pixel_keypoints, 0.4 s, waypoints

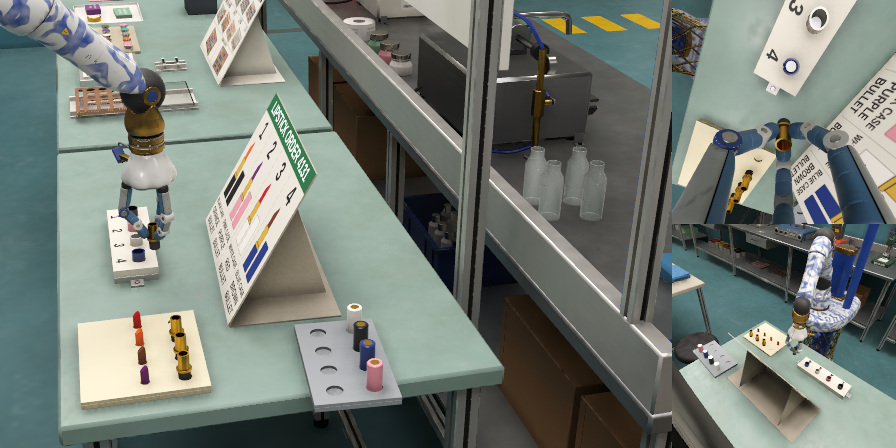R -317 10 1775, -1 90 43, 97 -10 22, 12, tips 0 -14 146, 12 7 146, -12 6 146. Base. Camera 883, 0 -90 -43

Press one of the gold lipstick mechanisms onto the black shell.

R298359571298449570308448569t500511495i487491492m514492492 B500500500
